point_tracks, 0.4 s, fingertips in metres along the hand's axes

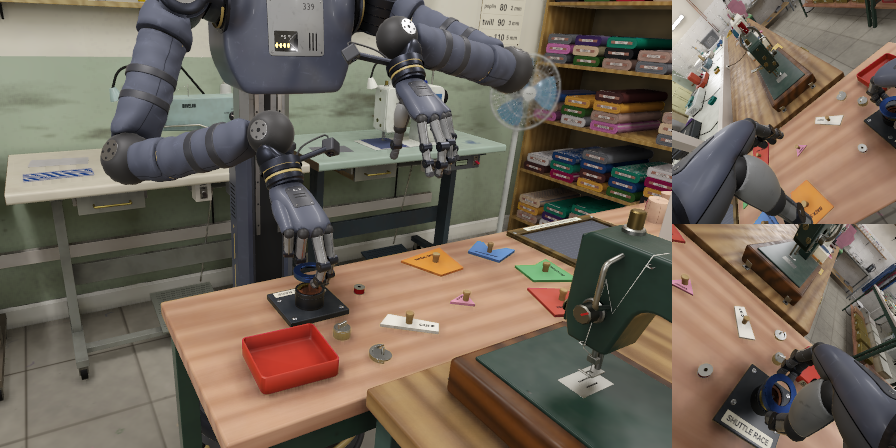R -40 72 814, -4 93 37, 54 33 -77, 45, tips 15 16 124, 24 76 125, 6 76 125, -10 42 56, -22 41 51. L 132 -108 898, -4 93 36, -44 -34 83, 96, tips 15 12 123, 21 -106 124, 4 -106 125, -13 -107 122, -28 -104 102. Camera 434, 4 -93 -36
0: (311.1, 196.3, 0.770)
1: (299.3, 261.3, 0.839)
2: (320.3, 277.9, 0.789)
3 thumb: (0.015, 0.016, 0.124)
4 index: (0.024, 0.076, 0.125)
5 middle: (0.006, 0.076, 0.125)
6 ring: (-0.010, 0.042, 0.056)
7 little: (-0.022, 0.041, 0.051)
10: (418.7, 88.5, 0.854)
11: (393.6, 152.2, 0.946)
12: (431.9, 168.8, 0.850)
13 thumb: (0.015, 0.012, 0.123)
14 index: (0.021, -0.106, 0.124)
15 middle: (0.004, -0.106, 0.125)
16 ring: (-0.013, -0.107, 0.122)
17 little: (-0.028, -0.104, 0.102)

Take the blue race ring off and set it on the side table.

0: (311.2, 193.6, 0.768)
1: (301.7, 260.7, 0.832)
2: (318.0, 273.4, 0.793)
3 thumb: (0.019, 0.053, 0.113)
4 index: (0.022, 0.057, 0.121)
5 middle: (0.006, 0.056, 0.119)
6 ring: (-0.010, 0.044, 0.055)
7 little: (-0.021, 0.041, 0.051)
10: (418.7, 88.4, 0.854)
11: (393.6, 152.1, 0.946)
12: (431.9, 168.7, 0.850)
